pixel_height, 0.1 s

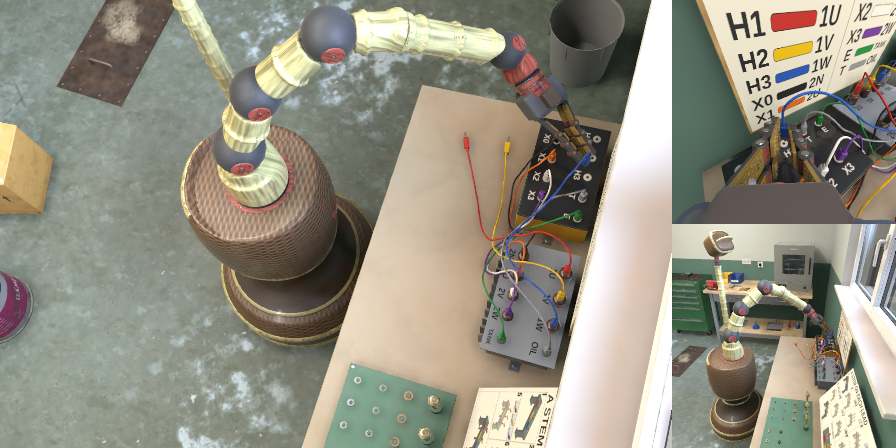R 274 1616 781, 54 52 -66, -76 -2 -65, 12. Camera 1788, -15 92 37, 99 17 0

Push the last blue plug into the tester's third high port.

R583158150499498497488
